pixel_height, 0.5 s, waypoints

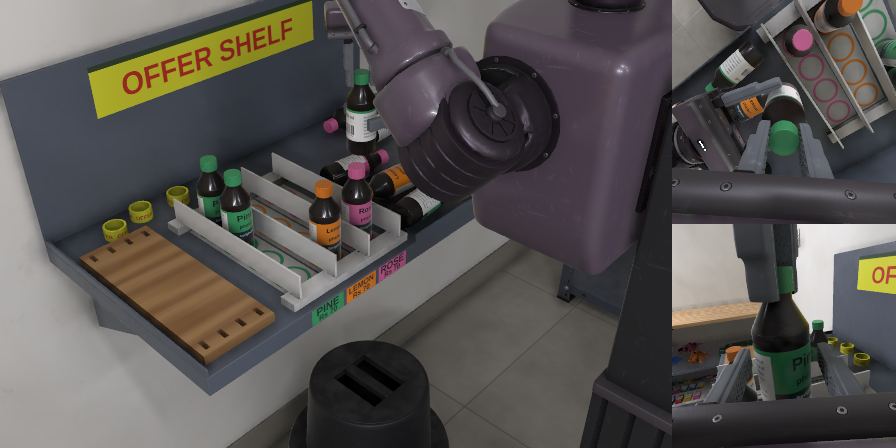R 34 557 1156, -86 0 -51, -51 0 86, 64. L 32 488 1153, 0 100 -1, -100 0 -9, 26. Base. Camera 743, -1 56 83, 100 2 0

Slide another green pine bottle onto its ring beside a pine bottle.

R381111184491501484500 L316093257500559500490 B500500500
